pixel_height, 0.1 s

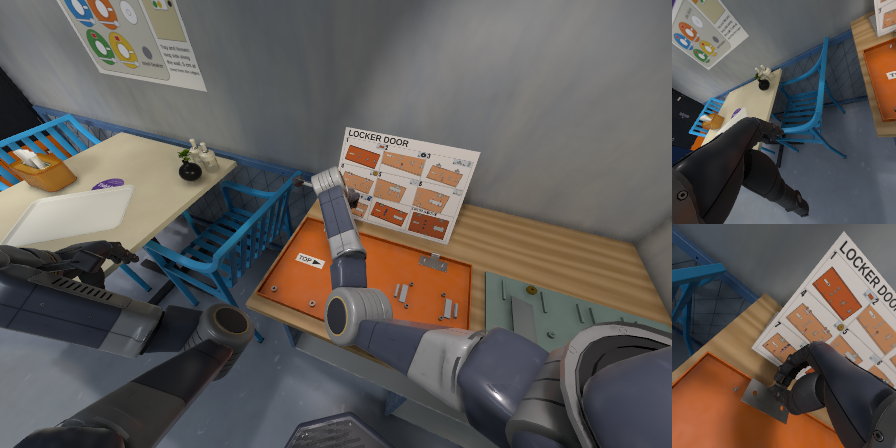R 14 580 587, 0 100 0, 38 0 93, 4, tips 15 37 124, 24 56 125, 6 57 125, -10 43 55, -22 42 51. L -423 446 259, 0 100 0, 19 0 -98, 96, tips 15 12 123, 21 -106 124, 4 -106 125, -13 -107 122, -28 -104 102. Base. Camera 667, 0 73 68, 100 0 0

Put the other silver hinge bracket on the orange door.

R333215071500499501496t503521492i498490496m499490495r500500500l501499501 L119281222 B500500500
